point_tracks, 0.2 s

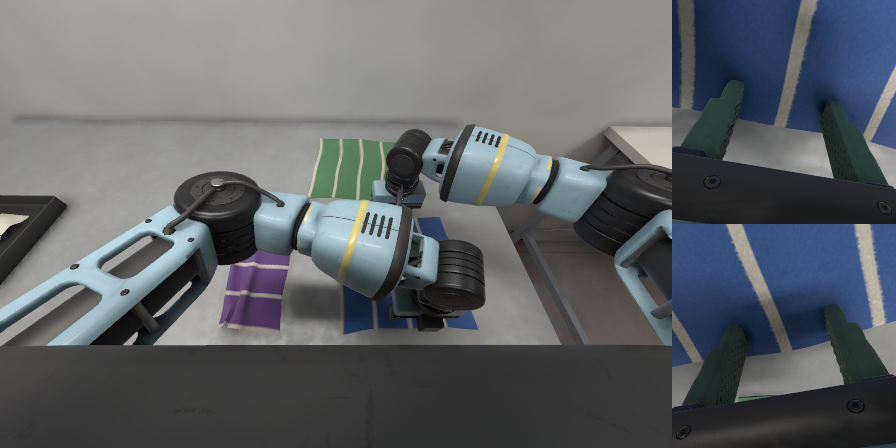R 140 -11 613, 0 58 81, -100 1 0, 58. L 150 185 474, -1 57 82, 100 1 1, 58. Base. Head 0 55. Camera 1309, 0 -57 -82
0: (398.4, 186.2, 0.515)
1: (403.3, 218.6, 0.613)
2: (373.6, 218.8, 0.613)
10: (429.1, 295.6, 0.376)
11: (428.2, 314.6, 0.475)
12: (389.7, 314.4, 0.474)
base: (0.000, 0.000, 0.000)
head: (-0.001, 0.960)

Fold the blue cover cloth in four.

0: (398.1, 187.8, 0.518)
1: (403.0, 219.8, 0.615)
2: (373.4, 220.0, 0.615)
10: (428.5, 296.2, 0.379)
11: (427.7, 315.0, 0.477)
12: (389.4, 314.7, 0.477)
head: (0.000, 0.959)
